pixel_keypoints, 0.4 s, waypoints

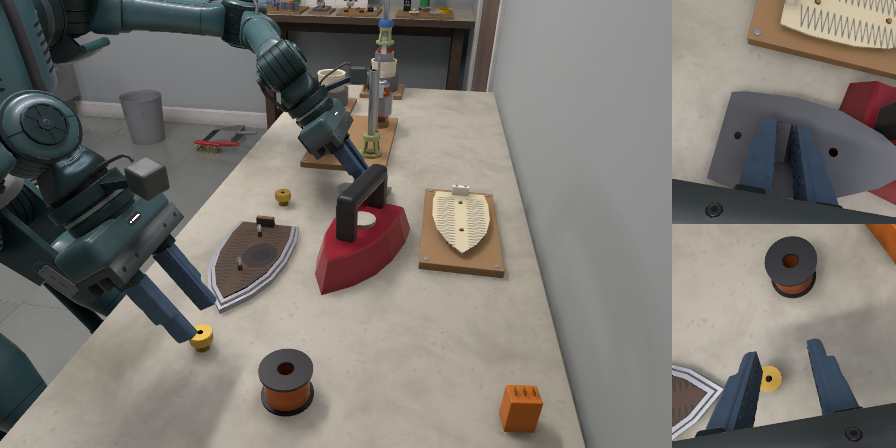R -141 86 496, 54 77 35, -19 51 -84, 38. L 44 -77 812, 60 75 30, -20 49 -85, 14. Base. Camera 401, 0 -86 -51

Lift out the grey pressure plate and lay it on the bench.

R274491501370604501345662501 L481347503524442515525434500 B500500500
